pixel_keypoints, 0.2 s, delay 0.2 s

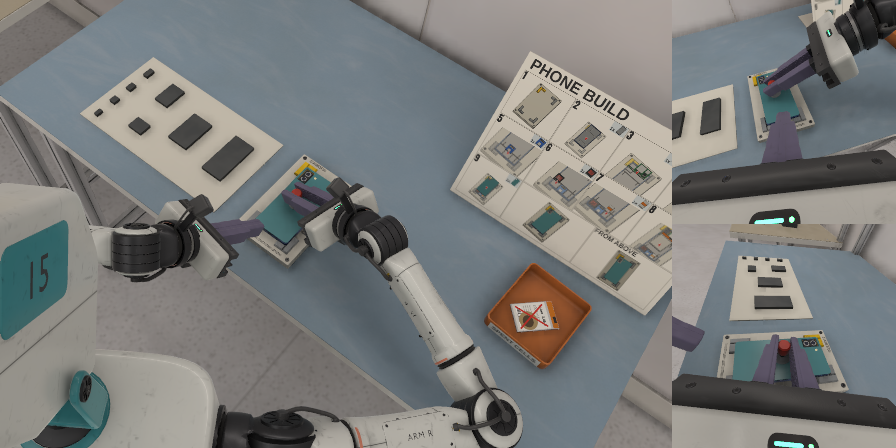R -75 -56 1189, -57 -31 76, 77 -52 37, 18. L -139 7 1104, 51 -11 85, 68 66 -32, 0. Base. Camera 1061, 8 -50 -86

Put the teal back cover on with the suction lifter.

R499481507455458507463451503 L370518500422512499413498501 B500500500
